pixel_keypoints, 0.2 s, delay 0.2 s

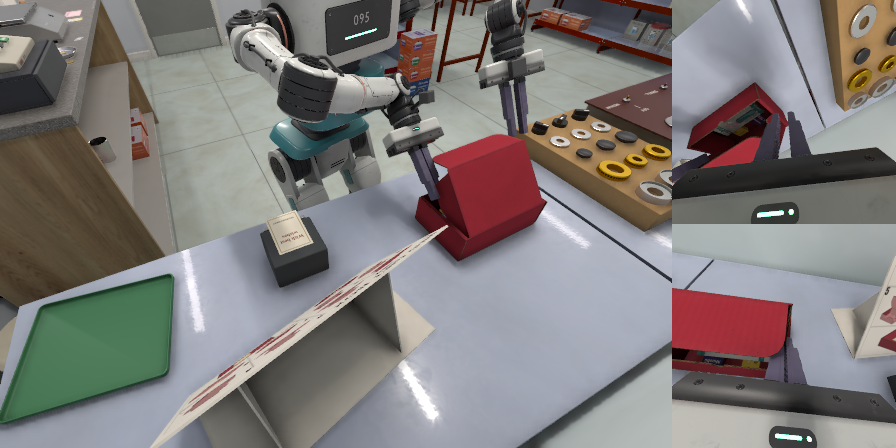R 230 -70 737, 38 93 -2, -89 36 -28, 2. L 450 -233 794, 28 92 27, 96 -25 -12, 15. Base. Camera 603, -3 -69 -73

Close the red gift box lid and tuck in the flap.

R579382501601452499596455501 L695247387705332416668334453 B500500500
